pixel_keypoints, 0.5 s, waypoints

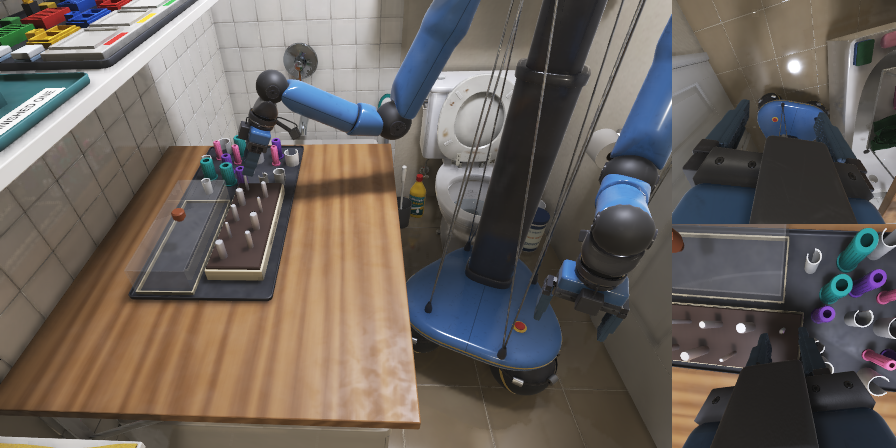R -232 -153 1055, -37 75 54, -20 -64 75, 40. L 427 177 728, 4 75 66, -89 -27 37, 94. Camera 683, -4 -75 -66

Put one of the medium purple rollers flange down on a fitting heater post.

R414343553398405554401388553 L756578500698626500766660500
